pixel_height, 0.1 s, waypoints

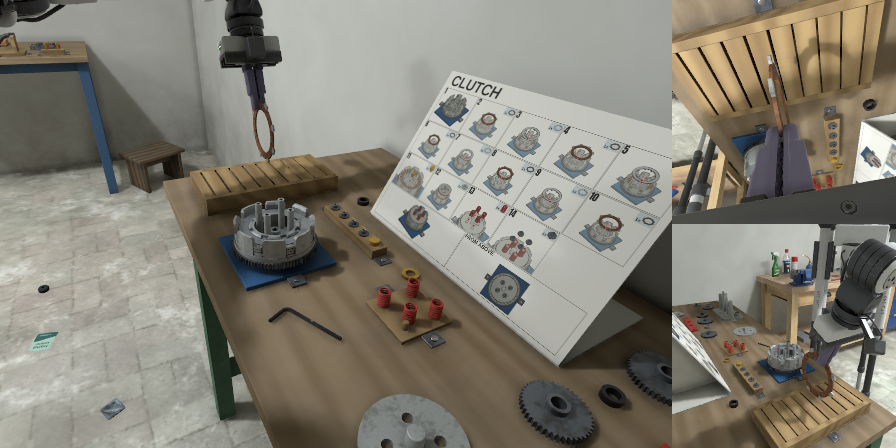R -143 213 818, 18 93 -33, 87 0 49, 2. Base. Camera 392, 3 51 86, 100 -5 0

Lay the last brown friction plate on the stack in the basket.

R256081221499500499498
